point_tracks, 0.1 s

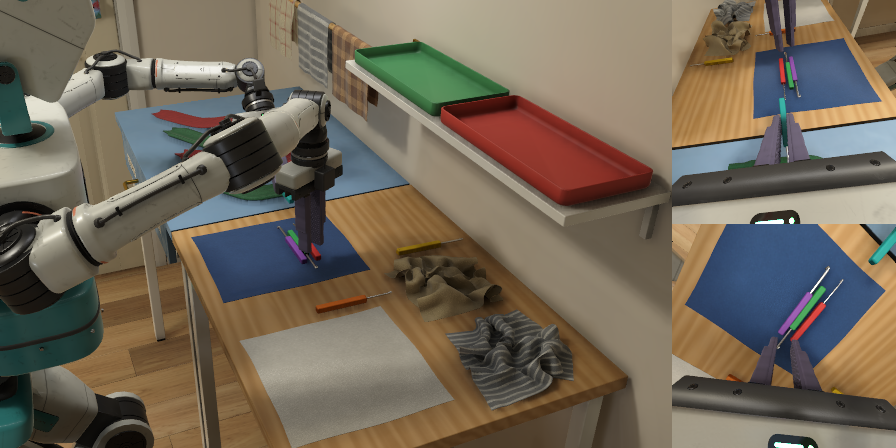R -46 32 1395, 0 86 50, 63 -39 67, 23. L -112 -82 1582, 29 93 -24, -92 19 -34, 10. Base. Camera 1554, 0 -87 -50
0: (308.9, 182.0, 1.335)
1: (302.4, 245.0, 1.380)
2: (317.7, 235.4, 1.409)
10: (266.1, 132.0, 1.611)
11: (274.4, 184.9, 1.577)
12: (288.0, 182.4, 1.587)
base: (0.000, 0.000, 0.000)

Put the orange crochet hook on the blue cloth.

0: (314.4, 187.3, 1.315)
1: (309.0, 251.5, 1.359)
2: (321.4, 240.6, 1.391)
10: (267.4, 134.5, 1.602)
11: (276.4, 187.7, 1.568)
12: (288.8, 185.4, 1.578)
